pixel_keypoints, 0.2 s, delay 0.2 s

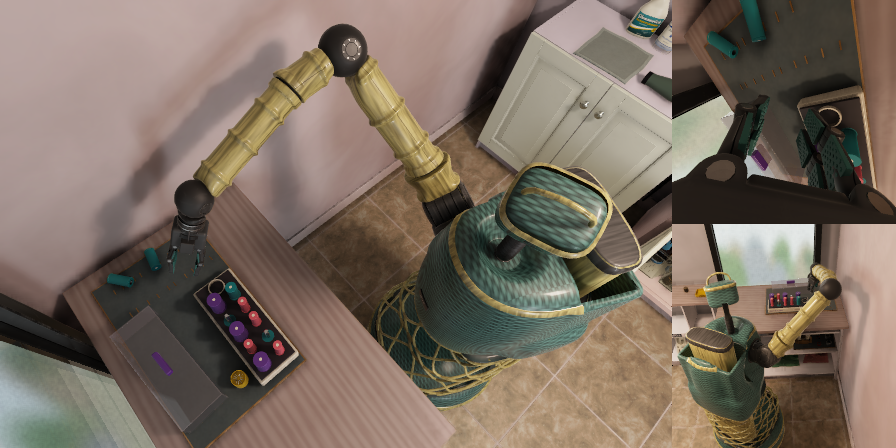R -393 102 1116, -32 69 65, 94 16 29, 48. Base. Camera 1212, 3 -47 -88

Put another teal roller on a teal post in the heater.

R331511492318546507345544512 B500500500
